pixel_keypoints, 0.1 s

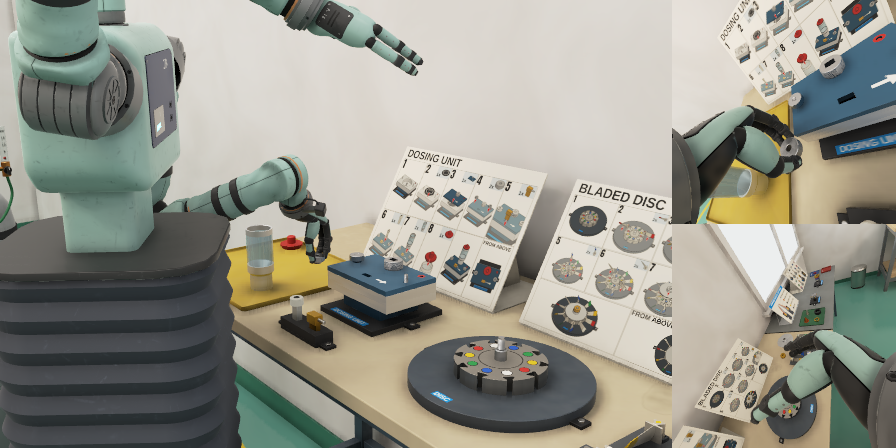R 71 -232 1043, 62 22 76, 59 51 -63, 81, tips 13 -10 103, 18 89 104, 3 90 105. L -38 62 1570, 2 96 27, -45 25 -86, 22, tips 13 -22 104, 21 -57 105, 5 -56 105. Base. Camera 610, -2 -96 -27

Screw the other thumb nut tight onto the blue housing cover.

R497180500529218500577260500 L502454485500545489505540482t502483495i498509498m500508497 B500500500
